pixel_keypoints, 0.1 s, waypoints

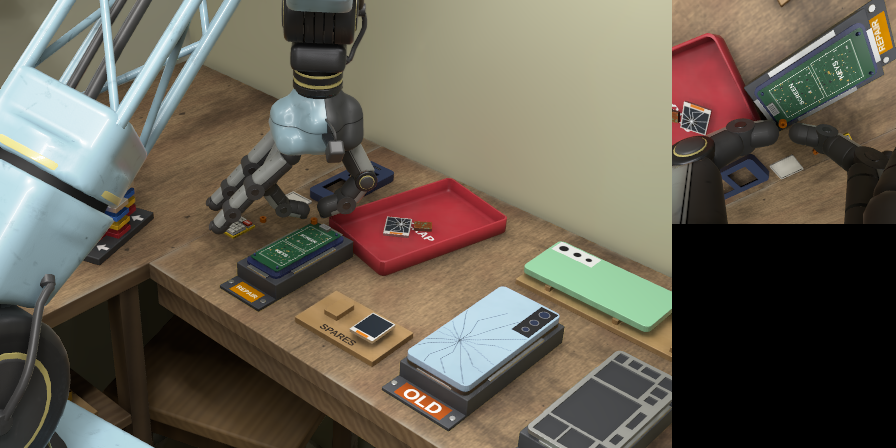R -29 -14 1436, -4 85 53, -98 7 -19, 9, tips 0 -17 158, 30 124 157, 0 15 160, -30 122 160. Camera 806, 2 -85 -53

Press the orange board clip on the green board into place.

R479358499490480500463483500t500500500i500499501m500500500r500504497
